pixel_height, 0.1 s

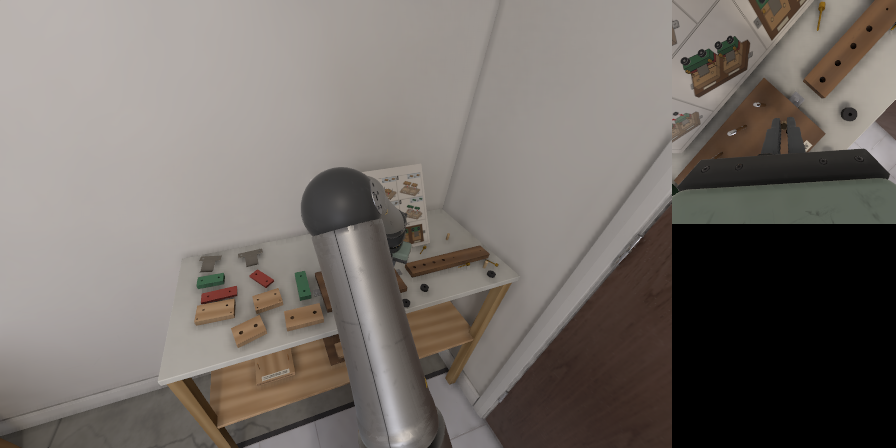R 169 608 614, 15 94 31, 90 0 -43, 9. Base. Camera 676, 0 59 81, 100 0 0

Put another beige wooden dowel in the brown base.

R375268068500502500491
